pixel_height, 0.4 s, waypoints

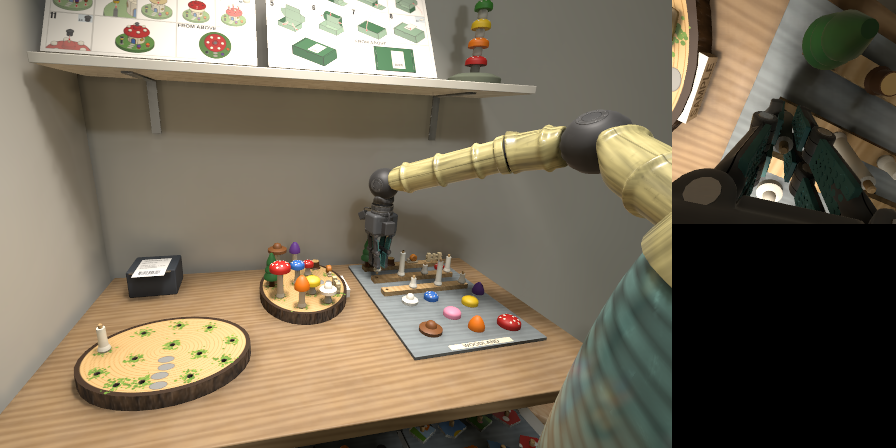R 140 401 970, 0 100 0, 91 0 42, 12. Base. Camera 480, 1 29 96, 100 -4 0

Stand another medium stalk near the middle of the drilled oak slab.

R370237155500500500488 B500500500
